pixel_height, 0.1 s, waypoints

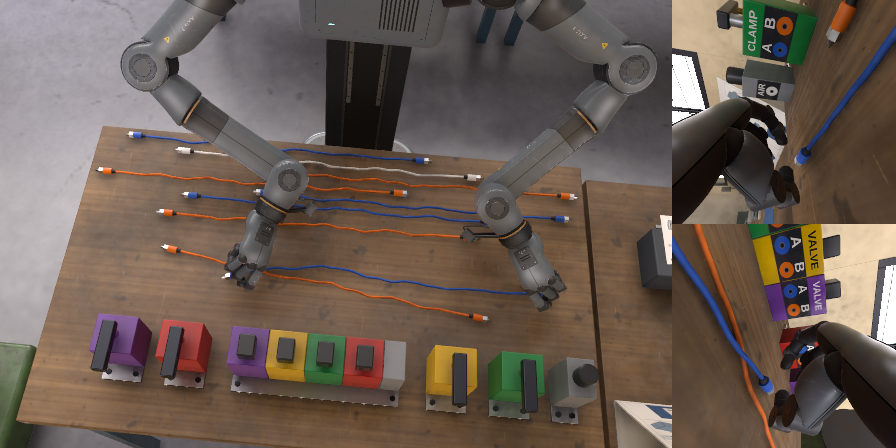R -178 1202 461, -66 73 -19, 3 -22 -97, 14, tips 17 25 108, 26 67 109, 6 44 75, -13 40 67. L 457 1202 426, 68 73 -10, -9 21 97, 14, tips 17 -25 108, 26 -68 109, 6 -44 75, -13 -41 67. Base. Camera 1234, 2 90 43, 100 -2 0

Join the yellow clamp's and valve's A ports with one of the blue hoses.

R233276002500500499492t500504500i499492500m500501500r500500500 L544295003500499500491t500496500i499509500m500499500r500500500
